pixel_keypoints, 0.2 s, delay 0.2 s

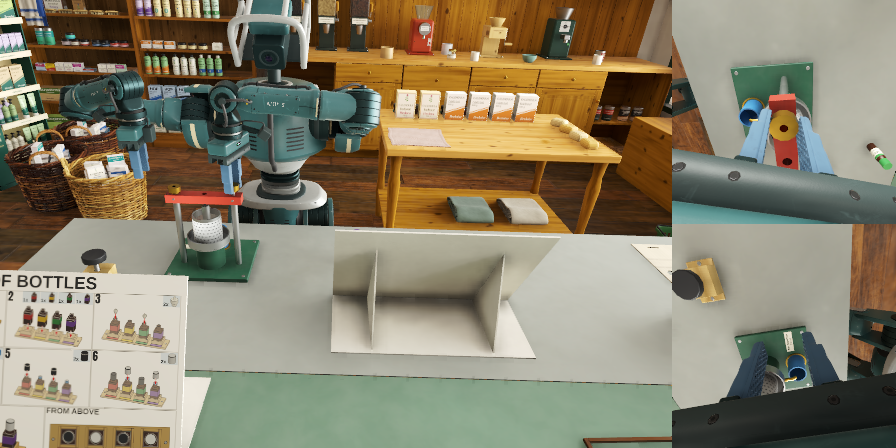R -490 -136 1181, -3 88 48, -5 -48 88, 40. L -245 -91 1112, -2 88 48, -31 45 -84, 29. Base. Camera 688, 3 -88 -47

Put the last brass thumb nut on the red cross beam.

R298348500 L392372503395447514399443492 B500500500
